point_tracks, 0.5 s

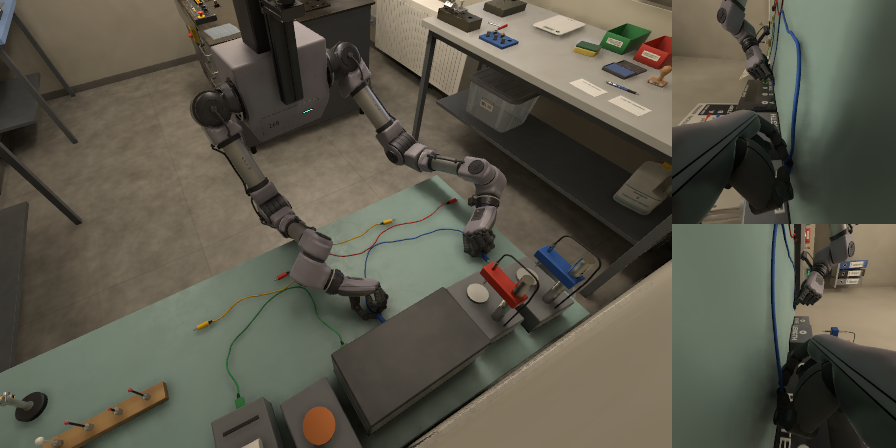R 111 236 835, 47 88 5, 87 -47 12, 1, tips 14 34 110, 22 54 110, 5 45 62, -12 43 56, -28 40 51. L 426 91 930, 34 94 4, 85 -33 41, 0, tips 14 -36 109, 22 -56 110, 5 -45 63, -12 -43 56, -28 -41 51. Base. Camera 815, -5 -62 -78
0: (356.1, 274.0, 0.829)
1: (374.4, 316.6, 0.834)
2: (381.4, 312.5, 0.836)
3: (0.014, 0.034, 0.110)
4: (0.022, 0.054, 0.110)
5: (0.005, 0.045, 0.062)
6: (-0.012, 0.043, 0.056)
7: (-0.028, 0.040, 0.051)
10: (469.3, 215.6, 0.926)
11: (485.3, 253.5, 0.935)
12: (480.6, 256.1, 0.926)
13: (0.014, -0.036, 0.109)
14: (0.022, -0.056, 0.110)
15: (0.005, -0.045, 0.063)
16: (-0.012, -0.043, 0.056)
17: (-0.028, -0.041, 0.051)
base: (0.000, 0.000, 0.000)

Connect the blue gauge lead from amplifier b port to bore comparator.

0: (356.1, 273.6, 0.831)
1: (374.6, 316.1, 0.836)
2: (381.2, 312.1, 0.838)
3: (0.017, 0.049, 0.103)
4: (0.020, 0.044, 0.103)
6: (-0.012, 0.043, 0.055)
10: (469.1, 215.6, 0.927)
11: (485.1, 253.5, 0.935)
12: (480.5, 256.1, 0.927)
13: (0.021, -0.059, 0.094)
14: (0.020, -0.036, 0.095)
